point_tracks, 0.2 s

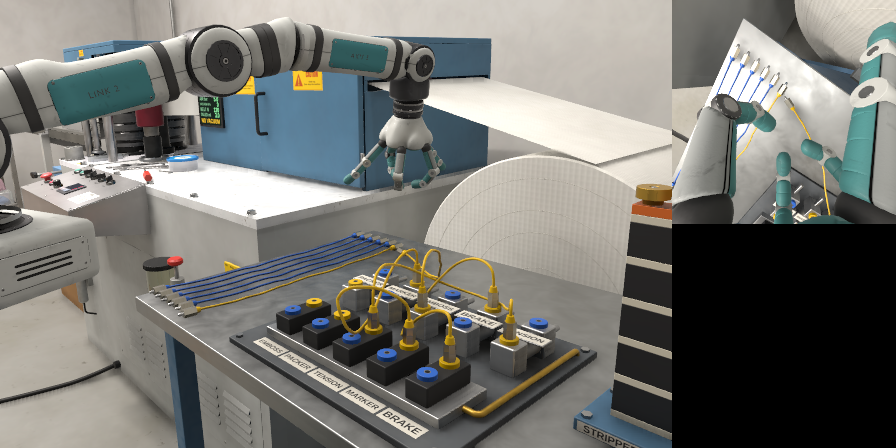R 139 -83 1195, -2 89 45, 35 43 -83, 41, tips 0 -28 133, 113 -37 129, 17 23 132, -17 23 132, -109 -35 133. Base. Camera 1189, -3 -97 -26
0: (405.5, 128.1, 1.141)
1: (395.1, 178.3, 1.221)
2: (408.0, 189.0, 1.170)
3: (0.000, -0.028, 0.133)
4: (0.113, -0.037, 0.129)
5: (0.017, 0.023, 0.132)
6: (-0.017, 0.023, 0.132)
7: (-0.109, -0.035, 0.133)
base: (0.000, 0.000, 0.000)

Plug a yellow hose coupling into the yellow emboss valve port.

0: (405.8, 155.2, 1.161)
1: (395.8, 201.4, 1.244)
2: (407.8, 213.9, 1.194)
7: (-0.113, -0.037, 0.129)
